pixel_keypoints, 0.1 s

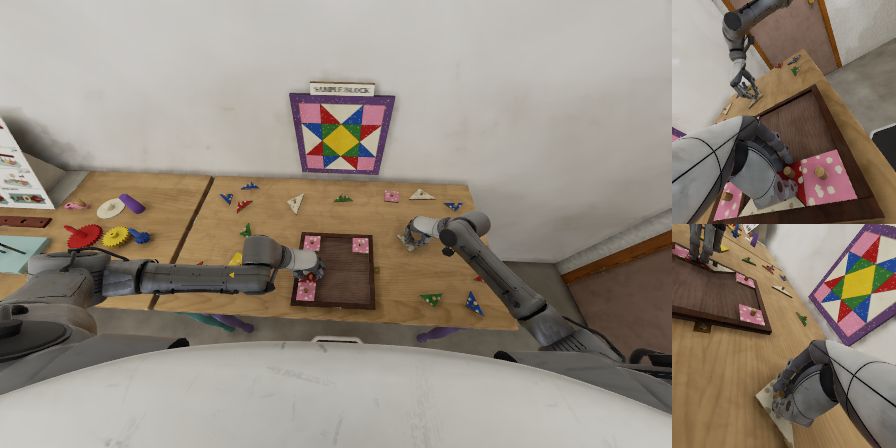R 284 65 828, 0 54 84, -74 -57 37, 4, tips 17 39 134, 26 62 136, 6 56 135, -11 44 69. L -87 172 751, 1 55 84, -97 22 -14, 23, tips 15 -31 134, 26 -71 136, 7 -69 135, -11 -44 67. Base. Head 2 57. Camera 1557, 0 -54 -84

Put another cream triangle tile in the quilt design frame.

R587496485577524489574521484t500503499i499495499m500498499r500500497 L467549478464575480480569482t500502500i500499499m500497500r500500503 B500500500 E499500
